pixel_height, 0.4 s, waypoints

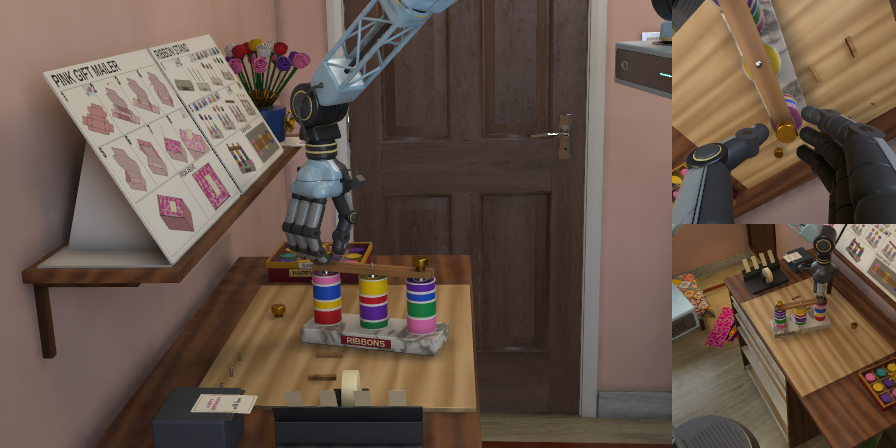R -42 489 1721, 0 100 0, -72 -1 -69, 41, tips 0 -33 176, 30 31 178, 0 32 178, -30 30 178. Camera 680, -1 25 97, 100 4 0

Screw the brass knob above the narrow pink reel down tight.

R323246190500421500499t500500500i500500500m500499500r500500500
